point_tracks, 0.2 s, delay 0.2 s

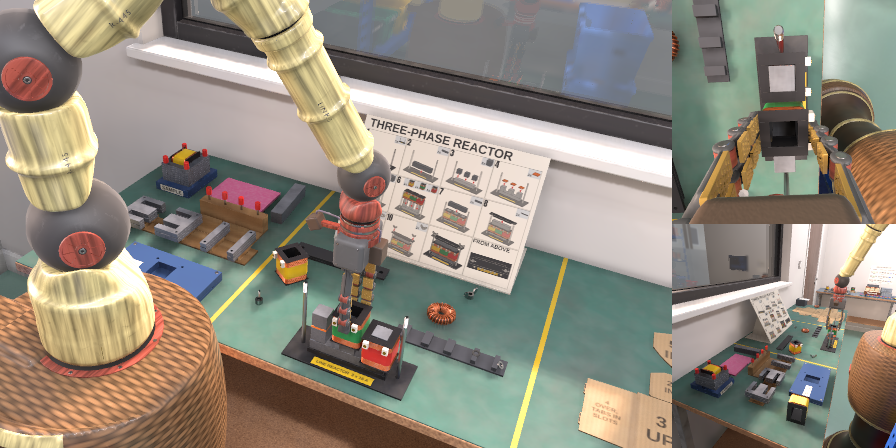R 29 155 1131, -5 83 56, -42 49 -77, 54. Base. Camera 878, 6 -83 -56
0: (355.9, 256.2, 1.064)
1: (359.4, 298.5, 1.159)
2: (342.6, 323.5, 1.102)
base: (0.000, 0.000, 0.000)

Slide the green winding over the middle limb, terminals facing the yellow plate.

0: (355.9, 266.6, 1.075)
1: (358.3, 309.2, 1.167)
2: (343.8, 331.2, 1.117)
